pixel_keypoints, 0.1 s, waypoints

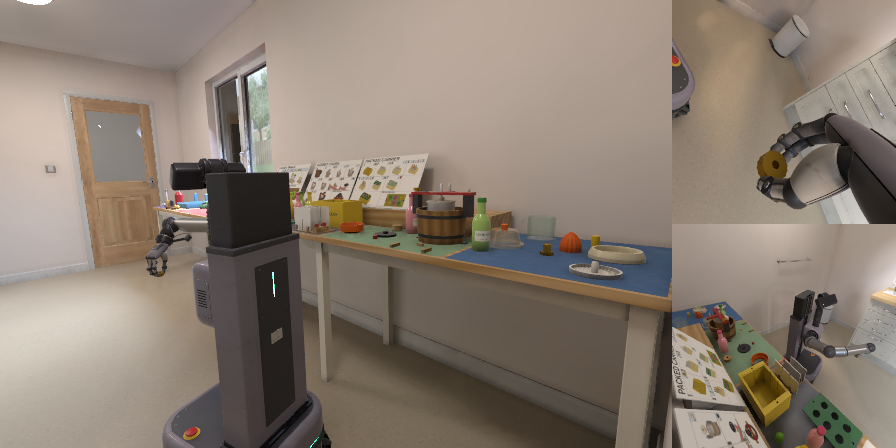R -700 192 1264, 3 99 15, -30 15 -94, 23, tips 13 21 104, 20 57 105, 5 55 105, -8 36 47. Base. Camera 998, -3 -99 -15

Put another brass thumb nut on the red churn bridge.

R318509495325551489319554500t501516496i499492498m500493497r500500500 B500500500
